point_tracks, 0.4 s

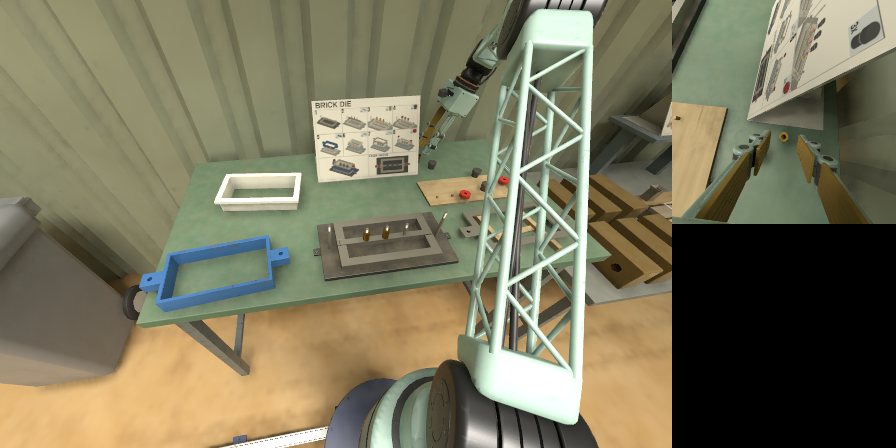R 381 -336 1067, -35 66 66, -12 -74 67, 52. Base. Head -11 48. Camera 648, 0 -67 -74
0: (442.0, 117.8, 0.987)
1: (427.3, 148.8, 1.043)
2: (421.2, 139.9, 1.091)
base: (0.000, 0.000, 0.000)
head: (-0.193, 0.837)

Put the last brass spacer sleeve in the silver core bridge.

0: (439.7, 121.7, 0.997)
1: (425.2, 152.1, 1.054)
2: (419.3, 143.1, 1.102)
